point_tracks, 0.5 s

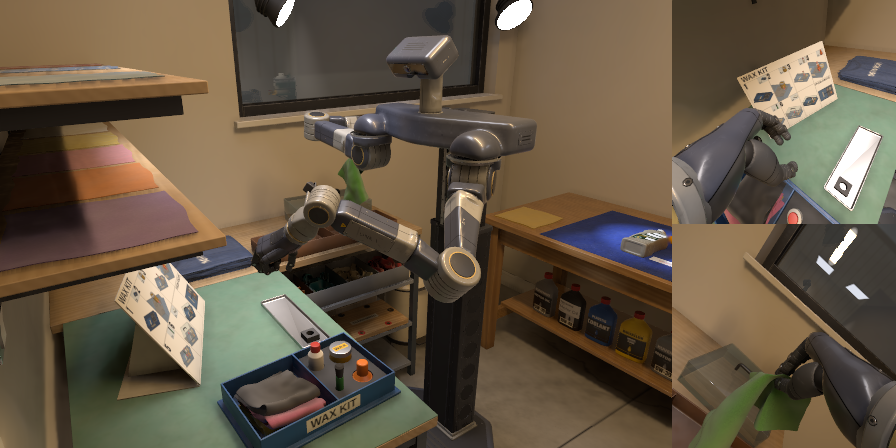R 79 -308 1962, -29 70 65, -60 -66 45, 0, tips 12 35 125, 19 49 125, 6 49 127, -10 43 56, -22 42 51. L -137 101 1115, 2 70 72, 100 -3 0, 34, tips 15 -22 124, 24 -71 125, 6 -71 125, -9 -40 66, -21 -39 60. Base. Camera 1576, -3 -94 -35
0: (363.3, 124.7, 1.884)
1: (355.4, 150.4, 1.957)
2: (352.5, 147.6, 1.966)
3: (0.012, 0.035, 0.125)
4: (0.019, 0.049, 0.125)
5: (0.006, 0.049, 0.127)
6: (-0.010, 0.043, 0.056)
7: (-0.022, 0.042, 0.051)
10: (270.9, 231.0, 1.029)
11: (288.4, 265.5, 1.115)
12: (265.4, 266.2, 1.115)
13: (0.015, -0.022, 0.124)
14: (0.024, -0.071, 0.125)
15: (0.006, -0.071, 0.125)
16: (-0.009, -0.040, 0.066)
17: (-0.021, -0.039, 0.060)
base: (0.000, 0.000, 0.000)

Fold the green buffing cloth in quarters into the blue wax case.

0: (346.1, 123.4, 1.833)
1: (337.2, 149.5, 1.906)
2: (334.0, 146.5, 1.913)
3: (0.018, 0.064, 0.114)
4: (0.020, 0.035, 0.119)
5: (0.005, 0.035, 0.119)
7: (-0.021, 0.042, 0.051)
10: (270.7, 231.1, 1.029)
11: (288.3, 265.6, 1.115)
12: (265.3, 266.3, 1.115)
16: (-0.010, -0.040, 0.065)
